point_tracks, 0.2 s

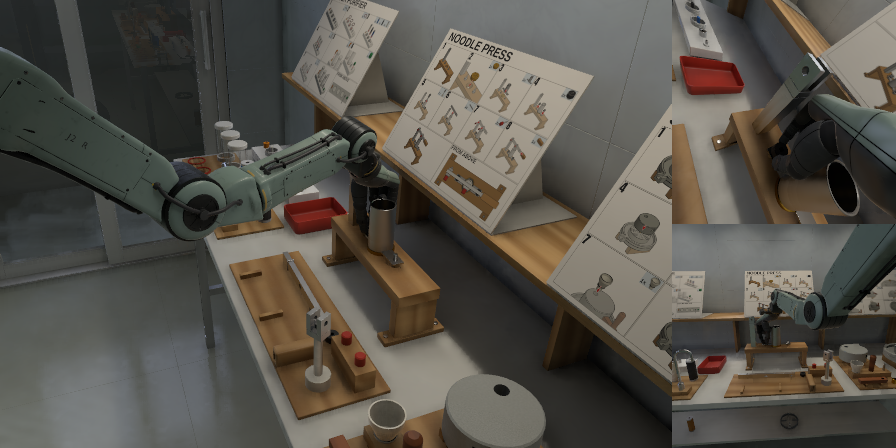R 72 -8 1257, -2 88 48, 51 -40 76, 11, tips 18 35 149, 21 76 150, 8 54 84, -14 50 75. Camera 746, 2 -87 -49
0: (370.7, 169.4, 1.199)
1: (364.4, 222.3, 1.245)
2: (371.0, 216.7, 1.268)
3: (0.018, 0.035, 0.149)
4: (0.021, 0.076, 0.150)
5: (0.008, 0.054, 0.084)
6: (-0.014, 0.050, 0.075)

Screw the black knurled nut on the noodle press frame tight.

0: (370.3, 169.1, 1.198)
1: (363.7, 222.3, 1.244)
2: (370.9, 216.2, 1.269)
3: (0.019, 0.032, 0.149)
4: (0.021, 0.079, 0.150)
